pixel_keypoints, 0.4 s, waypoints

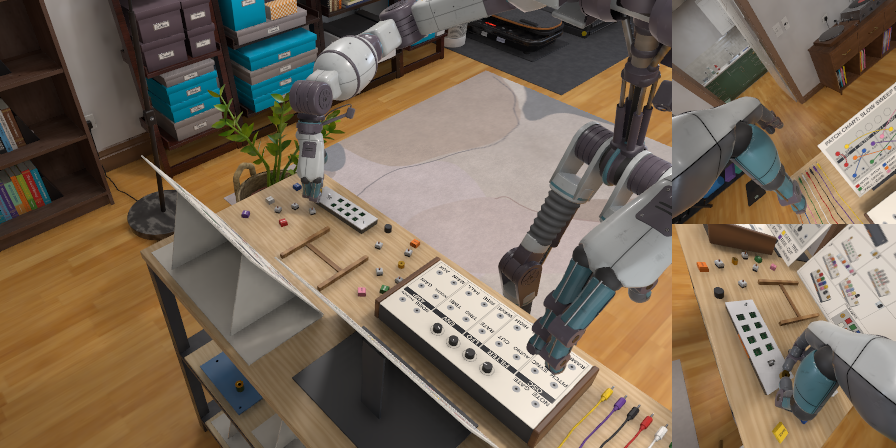R -49 -83 1481, 6 61 79, -18 78 -59, 2, tips 23 41 133, 27 73 135, 9 54 87. L 267 95 575, 1 75 66, 86 -35 38, 119, tips 22 14 152, 30 -130 154, 6 -130 154. Base. Camera 936, -1 -75 -66

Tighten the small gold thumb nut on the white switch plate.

R474402504483449499480454503t501506498i501493497m500500493 L797507500800597500709679500 B500501500
